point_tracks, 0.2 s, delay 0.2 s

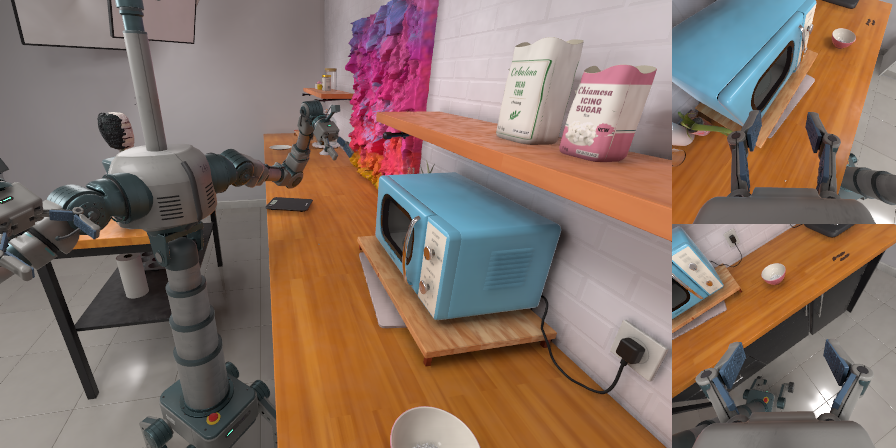R -421 46 532, 79 61 5, -35 53 -77, 96. L 21 -238 1159, 50 80 -34, -78 24 -58, 58. Base. Camera 633, 1 -92 -40
0: (1.3, 205.7, 0.526)
1: (99.1, 232.1, 0.577)
2: (27.2, 276.4, 0.487)
10: (324.0, 128.5, 1.200)
11: (332.3, 154.7, 1.137)
12: (349.9, 151.8, 1.182)
base: (0.000, 0.000, 0.000)

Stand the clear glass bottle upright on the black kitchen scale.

0: (1.4, 205.7, 0.526)
1: (99.2, 232.0, 0.577)
2: (27.3, 276.4, 0.487)
10: (333.3, 140.1, 1.283)
11: (347.3, 163.1, 1.221)
12: (359.7, 160.6, 1.278)
